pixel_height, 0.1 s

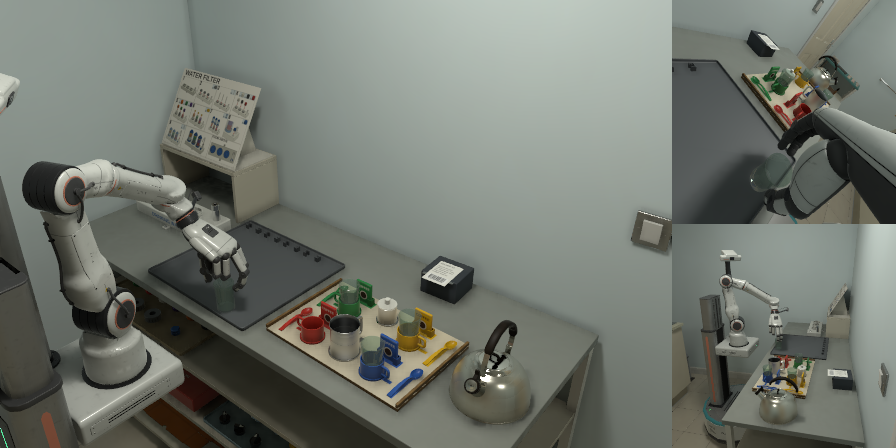R -328 1009 1516, -1 100 -1, 94 1 -35, 72, tips 21 19 177, 34 113 178, 9 113 178, -14 57 94, -31 56 84. Base. Camera 1113, 0 48 88, 100 1 0

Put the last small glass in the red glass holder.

R222284086500500500500t500499500i500500500m500500500r500500500l500500500 B500500500
